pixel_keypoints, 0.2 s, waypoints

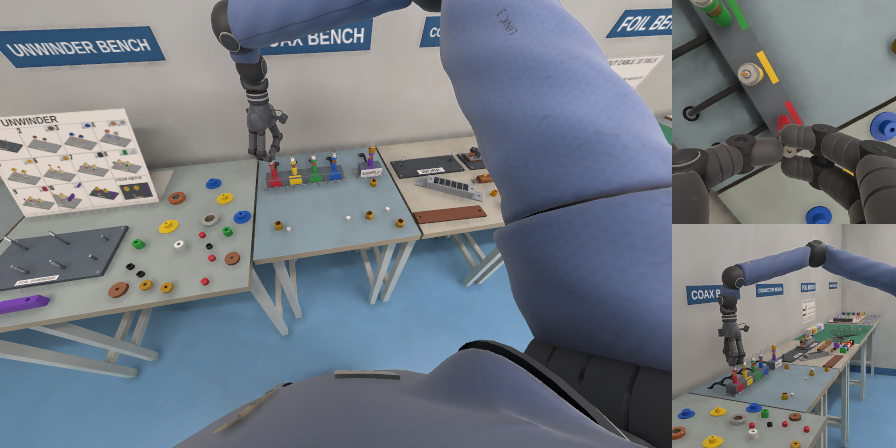R -228 -232 778, -2 69 73, -38 67 -64, 0, tips 0 -12 159, 15 6 160, -15 8 160. Base. Camera 565, 0 -64 -77

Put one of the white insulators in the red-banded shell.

R427350506437398510431405501t500502499i500499500m500498499 B500500500
